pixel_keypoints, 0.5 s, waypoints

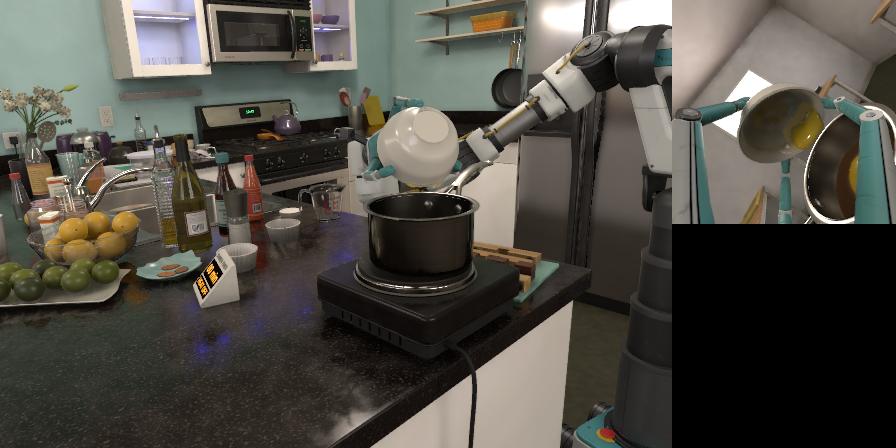R 127 -117 721, 21 9 -97, 9 99 11, 107, tips 0 -59 198, 50 31 199, -52 34 199. Base. Camera 371, -5 -96 -28

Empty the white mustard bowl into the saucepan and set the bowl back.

R558405502576320520587428484t500537495i453471490m548468490 B500500500
